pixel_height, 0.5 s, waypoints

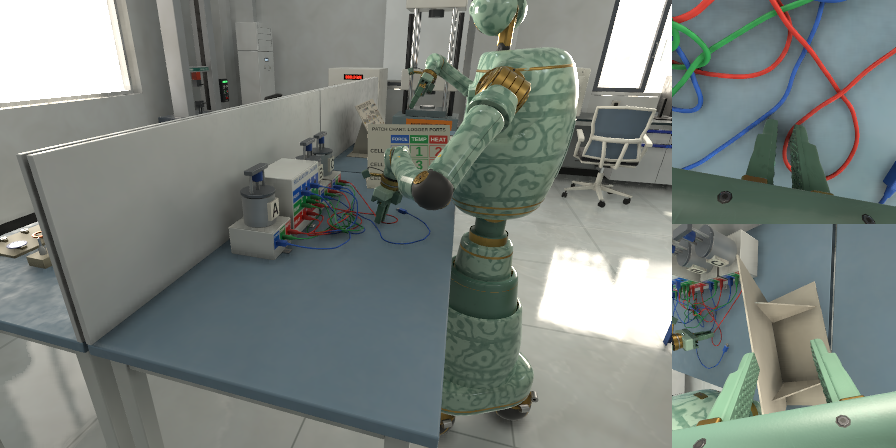R 338 186 1754, -51 75 -42, 1 49 87, 50. L 146 484 1157, -19 97 15, 60 -1 80, 14. Base. Camera 499, 0 40 92, 100 -1 0

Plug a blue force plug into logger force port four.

R412102314 L373220019500490501499 B500500500
